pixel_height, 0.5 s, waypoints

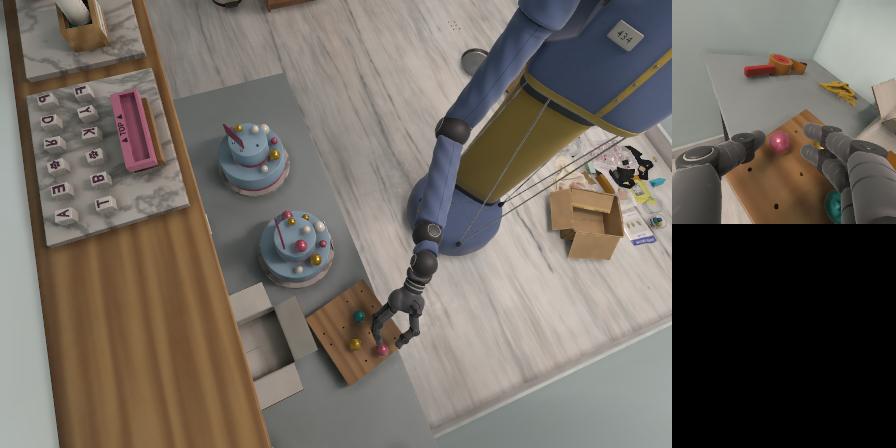R 249 1136 27, -31 54 -78, -95 -23 21, 47, tips 0 -36 177, 15 34 178, -15 33 178. Base. Camera 1262, 7 94 33, 100 -7 0

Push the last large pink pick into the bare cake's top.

R383345080500500500499t500500500i500500500m500500501 B500500500
